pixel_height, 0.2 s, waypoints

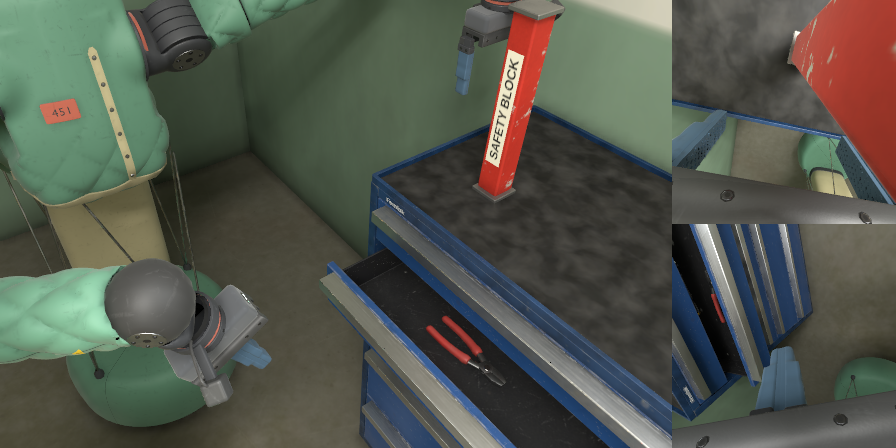R -103 604 427, 41 86 29, -71 51 -49, 0. L 258 430 875, 0 100 0, -82 0 -57, 110. Camera 848, 0 66 75, 100 0 0

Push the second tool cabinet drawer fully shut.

R283358207511500483500 L487076418500500500500
